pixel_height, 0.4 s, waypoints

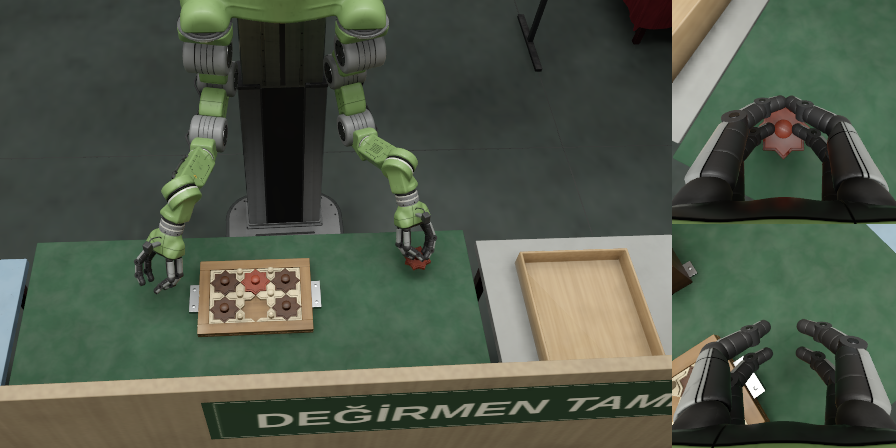R -375 1566 889, -30 79 -54, -87 0 49, 28, tips 18 -22 146, 18 22 146, -18 22 146, -18 -22 146. L 311 1591 1013, 29 76 -58, -89 0 -45, 0, tips 18 8 146, 18 -5 146, -18 -18 147, -18 18 146. Base. Camera 1674, 4 82 57, 100 -5 0

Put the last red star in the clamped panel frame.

R153282108t500500500i500500500m500499500r500500500 L368264100500519500500t500497498i500504498m500505499r500495498 B500500500
